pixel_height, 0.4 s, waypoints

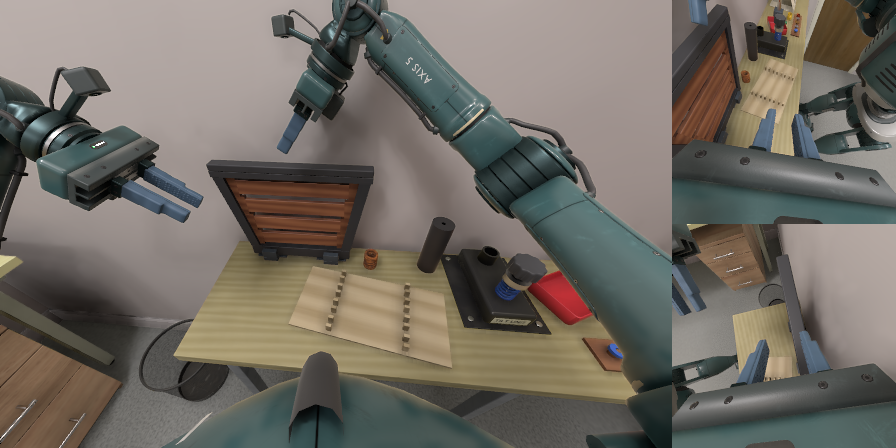R -86 151 410, -57 82 5, 9 0 100, 44. L -212 187 256, 79 61 -6, -8 0 -100, 24. Base. Head -3 41. Camera 496, 0 65 76, 100 0 0

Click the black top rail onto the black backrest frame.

R291128384499501500500 L185205309500500500500 B500500500
